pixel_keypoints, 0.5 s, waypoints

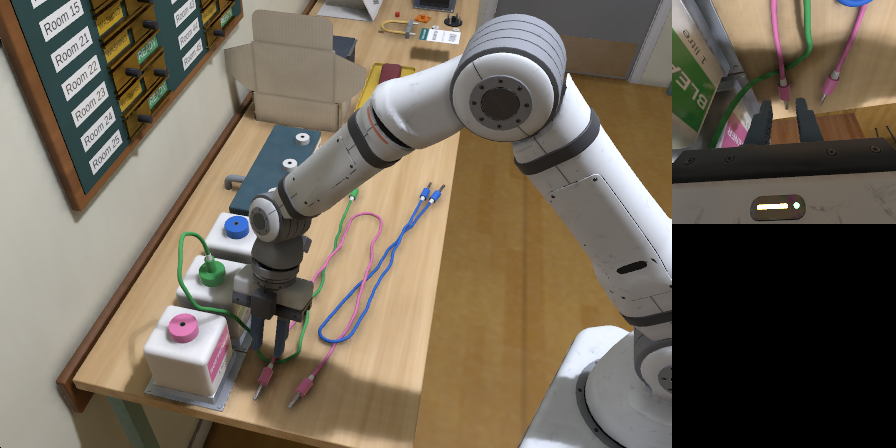R -106 189 895, -12 90 42, 94 24 -23, 26. Camera 825, 1 -72 -69

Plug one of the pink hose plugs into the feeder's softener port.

R437589507419680506444692506
